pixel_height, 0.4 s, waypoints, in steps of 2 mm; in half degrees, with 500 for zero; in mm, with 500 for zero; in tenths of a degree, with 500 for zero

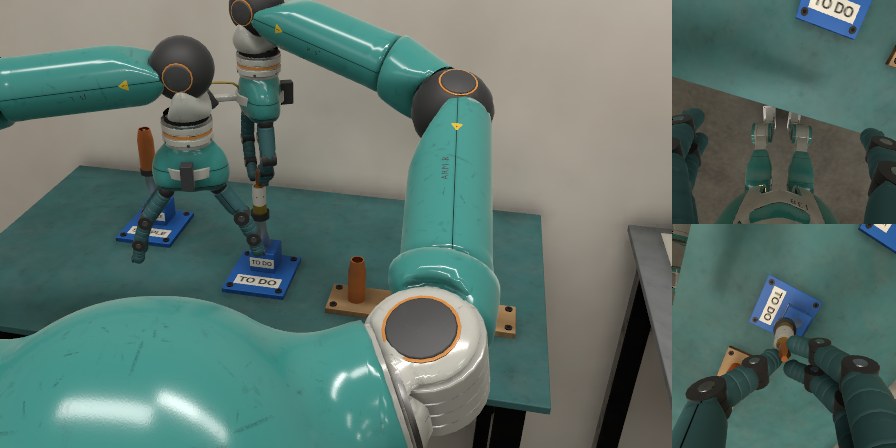R -100 482 979, -1 100 -1, -30 1 95, 1, tips 0 -10 146, 12 10 147, -12 7 147. L -169 510 819, 0 100 0, 100 0 5, 126, tips 0 75 145, 12 -74 147, -12 -74 147. Base. Camera 1502, 1 50 87, 100 -1 0

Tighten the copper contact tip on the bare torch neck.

R261172510500563499499t500505498i500493498m500497499 B500500500
